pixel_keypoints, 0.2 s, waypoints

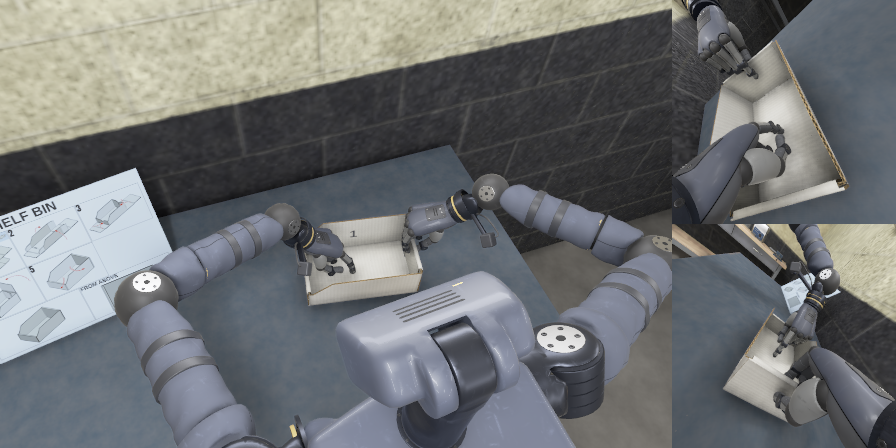R 170 55 1202, -20 58 79, -98 -6 -20, 0, tips 16 38 121, 16 55 124, 7 45 62, -11 43 56, -22 42 51. L -28 109 1226, -13 62 78, -94 18 -30, 0, tips 33 -78 94, 28 -113 120, 5 -40 64, -10 -38 59, -22 -38 54. Camera 1069, 0 -59 -80

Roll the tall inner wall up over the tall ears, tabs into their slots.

R591485507580534506568533505t503526488i506472484m500500501r500500500l500500500 L495528512483576509491573509t500500500i501506502m500500500r500500500l500500500
